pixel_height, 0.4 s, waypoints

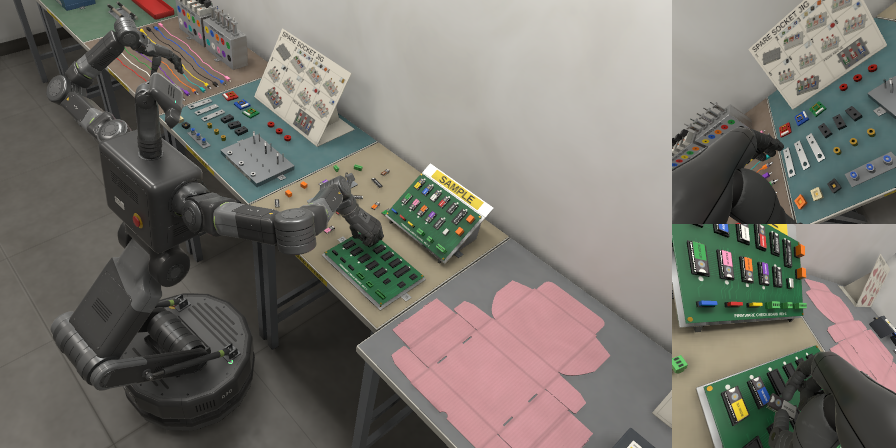R 158 1299 1235, 0 100 0, 96 0 -28, 4, tips 18 33 107, 18 59 108, 7 45 62, -10 43 56, -22 42 51. L -550 1108 1836, 0 100 0, -70 0 -71, 96, tips 15 12 123, 21 -106 124, 4 -106 125, -13 -107 122, -28 -104 102. Base. Camera 1346, 3 70 71, 100 -5 0

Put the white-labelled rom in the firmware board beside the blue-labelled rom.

R377244041500560500496t501509496i501491495m500500500r501499500l500500500 L166075237500500500500 B500500500
